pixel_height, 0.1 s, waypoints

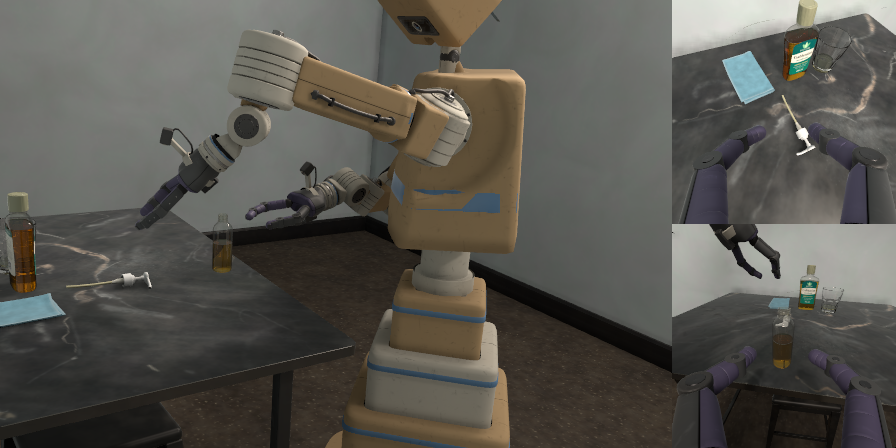R -126 368 1321, -75 19 -63, -64 0 77, 55, tips 0 -37 146, 0 34 147. L -301 315 1104, -72 69 -4, -15 -10 98, 44, tips 0 34 146, 0 -27 146. Camera 460, 2 27 96, 100 -6 0

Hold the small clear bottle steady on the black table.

R248224085500500500501t500500500i500502500 L152225122498490497504t500500500i500494501
